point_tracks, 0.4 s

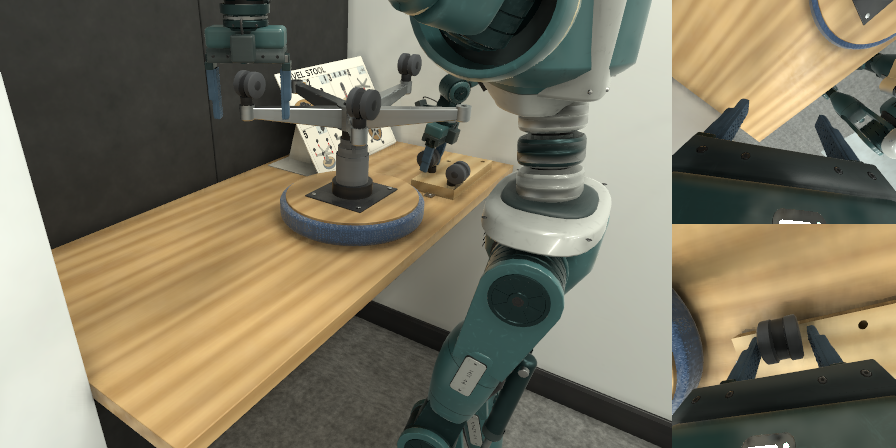R 254 -163 1345, -18 82 55, 58 -36 73, 62. L -130 -175 772, -1 89 45, 100 1 -1, 93. Base. Camera 507, 1 -89 -45
0: (442.8, 120.9, 1.279)
1: (422.6, 166.7, 1.315)
2: (436.2, 158.2, 1.375)
10: (245.1, 25.9, 0.718)
11: (287.6, 109.7, 0.771)
12: (214.1, 108.9, 0.772)
base: (0.000, 0.000, 0.000)

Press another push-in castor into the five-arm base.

0: (442.8, 120.9, 1.279)
1: (425.7, 164.7, 1.328)
2: (433.2, 160.1, 1.361)
